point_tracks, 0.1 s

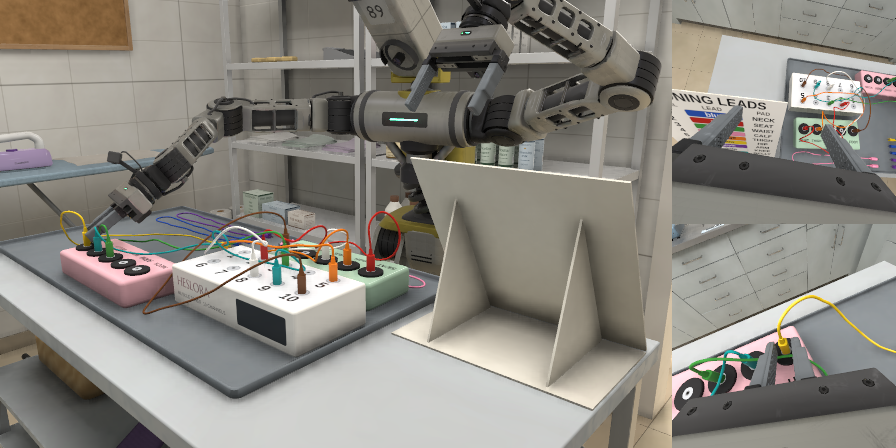R -486 17 1144, -69 67 -27, -53 -21 82, 21. L 157 -177 845, -46 87 -17, -64 -19 75, 110. Base. Camera 388, -2 -97 -26
0: (138.0, 192.1, 1.177)
1: (92.5, 234.0, 1.127)
2: (88.8, 229.4, 1.161)
10: (476.5, 35.6, 0.866)
11: (409.7, 100.8, 0.893)
12: (478.6, 103.6, 0.796)
base: (0.000, 0.000, 0.000)

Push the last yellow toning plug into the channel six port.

0: (144.7, 184.2, 1.180)
1: (99.8, 225.8, 1.131)
2: (96.1, 221.6, 1.165)
10: (476.5, 35.7, 0.866)
11: (409.7, 100.9, 0.893)
12: (478.6, 103.7, 0.796)
